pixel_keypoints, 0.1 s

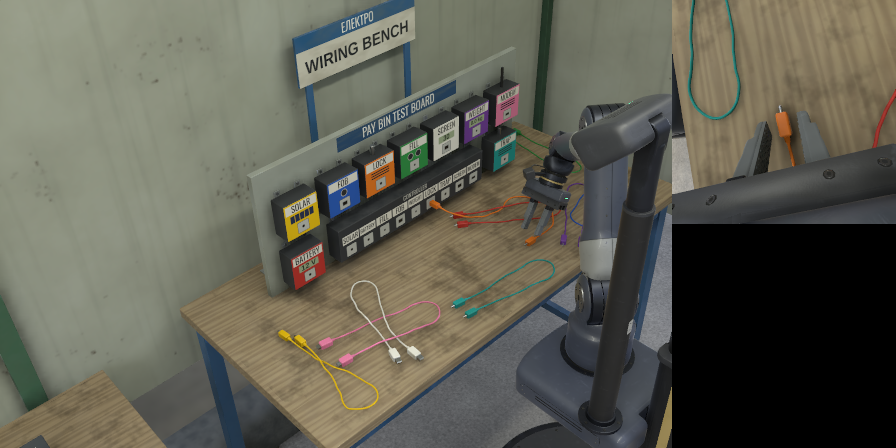R 512 10 1958, -31 91 27, -65 -41 64, 31. Base. Camera 1242, -8 -81 -58

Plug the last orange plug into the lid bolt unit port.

R713447496702515497687502498 B500500500
